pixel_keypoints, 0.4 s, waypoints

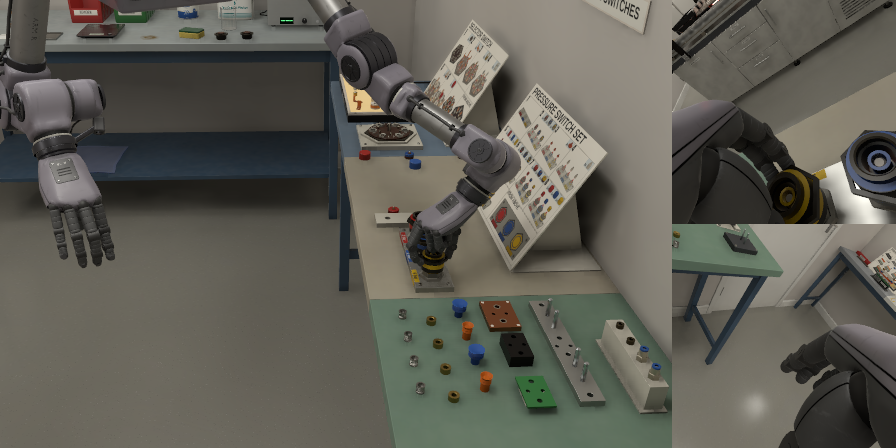R -389 24 1114, -1 87 49, 56 41 -72, 96, tips 15 -12 123, 26 105 124, 5 106 125, -16 106 122, -40 102 103. L 191 60 1377, -1 87 48, 96 -12 25, 46, tips 15 -16 124, 23 -77 126, 5 -76 126, -12 -43 55, -28 -40 51. Base. Camera 781, 1 -87 -49

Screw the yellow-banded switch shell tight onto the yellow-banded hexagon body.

R244418500245498500268545500t500500500i500500500m500500500r500500500l500500500 L601463500613540501579548499t500502500i500498500m500498500r500501501l500500500 B500500500
